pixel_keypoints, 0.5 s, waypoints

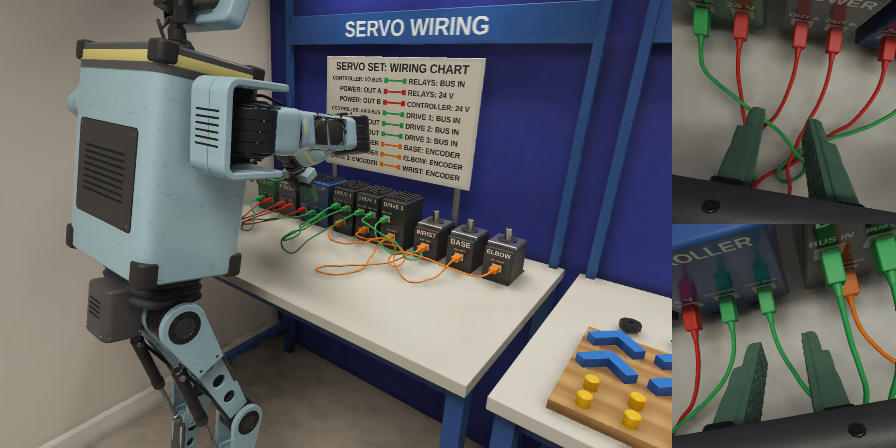R -84 -89 1505, 31 69 66, 76 23 -60, 28. L -286 -161 1608, 25 78 57, 71 26 -66, 30. Base. Camera 566, 2 -94 -34

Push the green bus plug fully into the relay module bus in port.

R471406411480451415490456411 L407404556424443558416439556 B500500500
